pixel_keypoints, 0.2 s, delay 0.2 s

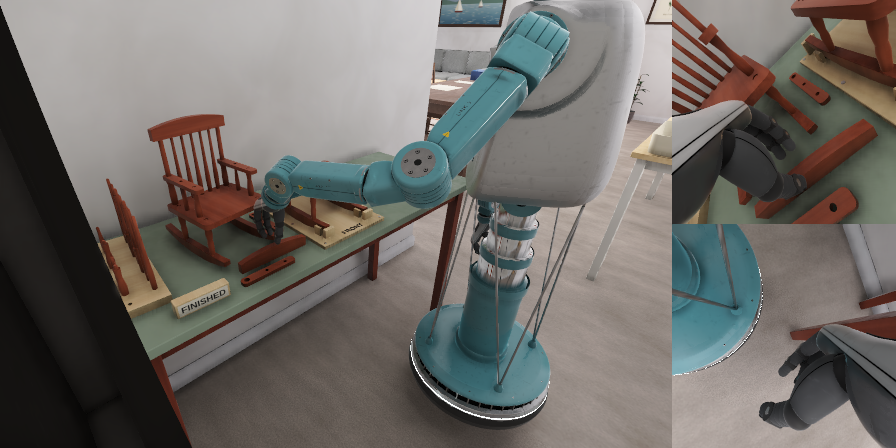R 613 114 1420, 62 77 15, -69 44 57, 24, tips 15 19 124, 16 74 126, 6 43 74. L -163 29 913, 1 87 49, 69 35 -63, 31, tips 15 -24 125, 24 -70 126, 6 -70 125. Base. Camera 1260, 0 -87 -49

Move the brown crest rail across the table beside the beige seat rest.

R636507500659537498646546502t500500501i500500500m500500501 L433473522441540523432530517t500500500m500500500 B500500500
